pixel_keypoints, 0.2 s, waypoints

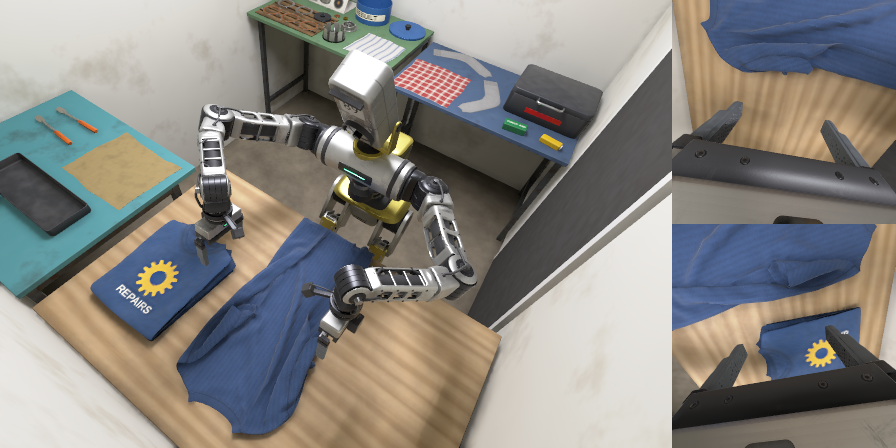R -306 61 960, -16 68 72, -54 55 -64, 110. L -2 259 844, -16 68 71, 54 -55 64, 110. Base. Camera 1841, 8 -59 -80

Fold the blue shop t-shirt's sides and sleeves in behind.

R382488500404514500367556501 L507625501512634501483695502 B500500500
